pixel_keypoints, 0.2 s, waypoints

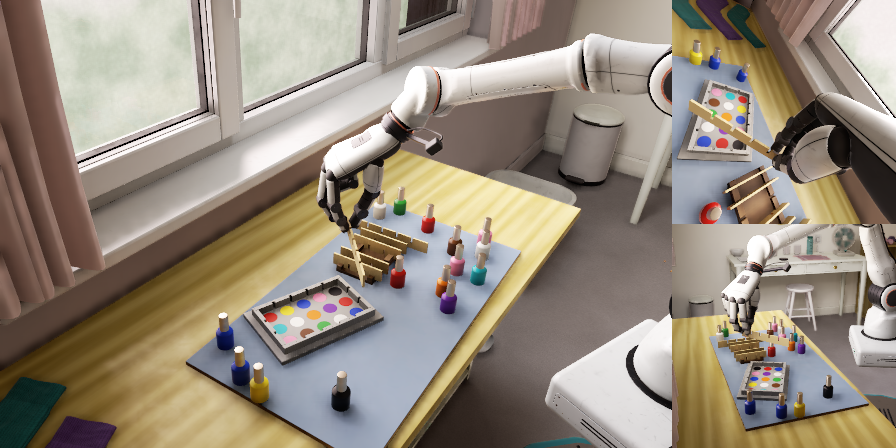R 26 -8 1191, -5 83 55, -99 3 -14, 0, tips 21 57 176, 34 76 178, 9 77 177, -15 61 80, -31 59 73. Camera 782, 3 -84 -54

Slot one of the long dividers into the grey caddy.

R518418486520499487507499489t502518494i498491497m499491495r500501500l501500500
